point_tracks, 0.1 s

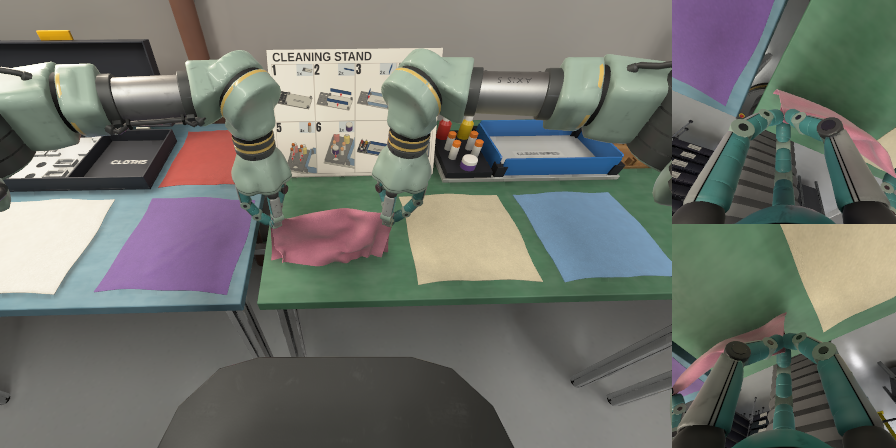R 106 -16 575, 0 67 74, 52 64 -57, 0, tips 0 -8 146, 6 1 147, -9 5 146. L -120 -12 573, 0 67 75, 48 -65 59, 3, tips 0 10 148, 7 -5 148, -8 -6 147. Base. Head 0 48. Camera 534, 0 -67 -75
0: (402.5, 162.4, 0.485)
1: (388.6, 211.4, 0.580)
2: (395.3, 218.0, 0.569)
3: (0.000, -0.008, 0.146)
4: (0.006, 0.001, 0.147)
5: (-0.009, 0.005, 0.146)
10: (258.8, 164.2, 0.483)
11: (274.1, 212.4, 0.580)
12: (266.7, 220.3, 0.566)
13: (0.000, 0.010, 0.148)
14: (0.007, -0.005, 0.148)
15: (-0.008, -0.006, 0.147)
base: (0.000, 0.000, 0.000)
head: (-0.001, 0.838)

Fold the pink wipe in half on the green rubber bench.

0: (398.2, 163.6, 0.513)
1: (384.1, 208.5, 0.611)
2: (393.5, 218.0, 0.594)
3: (0.000, 0.007, 0.137)
4: (-0.016, -0.009, 0.131)
5: (0.011, -0.007, 0.133)
10: (262.2, 165.0, 0.511)
11: (278.3, 208.8, 0.611)
12: (267.4, 220.5, 0.590)
13: (0.000, -0.011, 0.136)
14: (-0.017, 0.010, 0.130)
15: (0.015, 0.008, 0.131)
head: (0.000, 0.838)
